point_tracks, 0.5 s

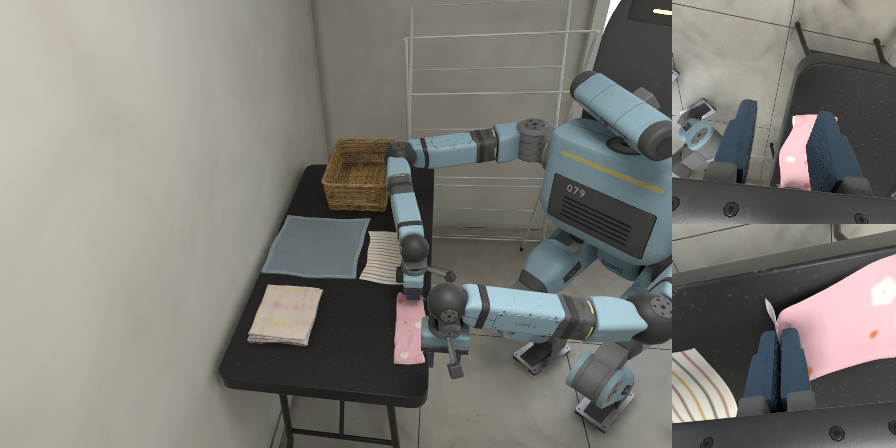R 222 202 1371, 9 79 60, -17 61 -78, 3. L 231 290 1035, 9 79 60, -98 -3 19, 40. Camera 1783, -9 -80 -60
0: (412.8, 262.3, 1.298)
1: (412.7, 290.7, 1.380)
2: (412.3, 296.4, 1.362)
10: (444.9, 319.8, 0.963)
11: (428.0, 356.0, 1.040)
12: (456.6, 358.5, 1.029)

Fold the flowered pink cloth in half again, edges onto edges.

0: (412.0, 262.5, 1.261)
1: (411.8, 292.0, 1.341)
2: (411.6, 297.2, 1.326)
10: (444.8, 319.7, 0.963)
11: (427.9, 355.9, 1.041)
12: (456.5, 358.4, 1.029)
